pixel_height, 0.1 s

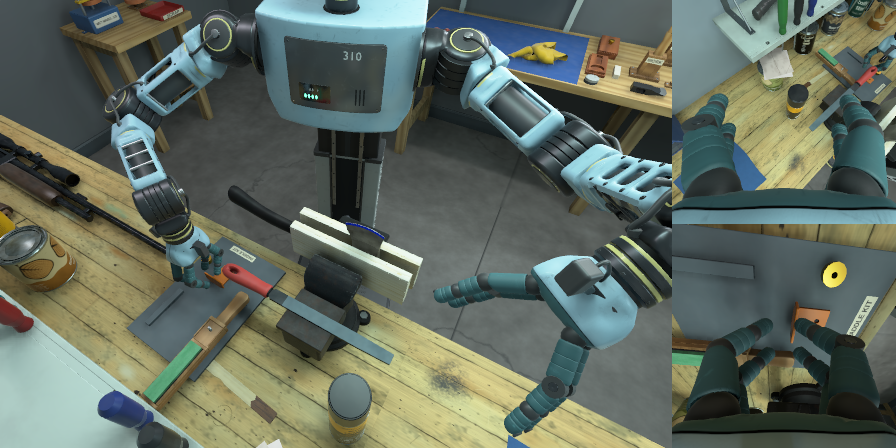R -295 682 417, 10 99 -8, 44 3 90, 21, tips 18 -19 131, 19 19 131, -19 19 131, -19 -19 131. L 151 365 131, -71 67 -22, -31 0 95, 112, tips 19 66 131, 19 -66 131, -19 -66 131, -19 66 131. Base. Camera 753, 0 77 64, 100 0 0

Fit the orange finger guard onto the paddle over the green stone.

R206269069501512497501t500500500i500500500m500500500r500500500 L484351388500500500500m500500500r500500500 B500500500
